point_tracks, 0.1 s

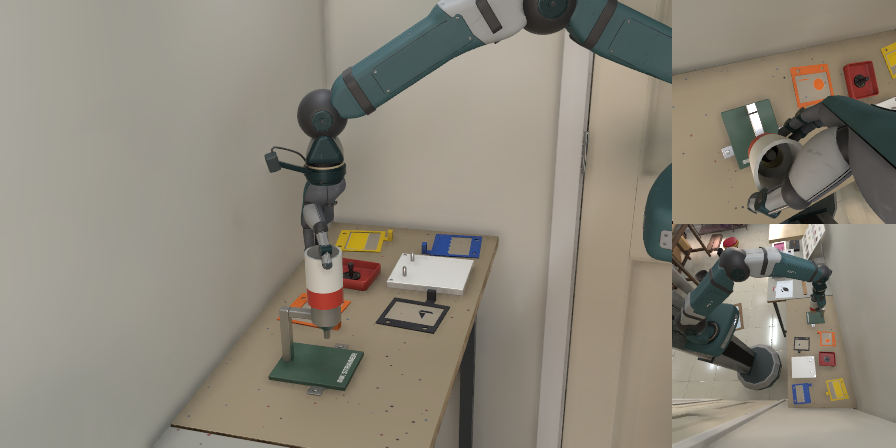R -19 67 1281, 16 96 -23, -15 26 95, 73, tips 17 2 125, 23 90 126, 6 90 125. Camera 743, -4 -92 -39
0: (310.8, 192.5, 1.309)
1: (326.9, 259.4, 1.237)
2: (318.5, 271.7, 1.325)
3: (0.017, 0.002, 0.125)
4: (0.023, 0.090, 0.126)
5: (0.006, 0.090, 0.125)

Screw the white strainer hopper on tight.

0: (333.1, 191.7, 1.309)
1: (317.0, 260.4, 1.246)
2: (329.4, 270.3, 1.319)
3: (0.017, 0.016, 0.125)
4: (0.023, 0.086, 0.126)
5: (0.006, 0.087, 0.124)
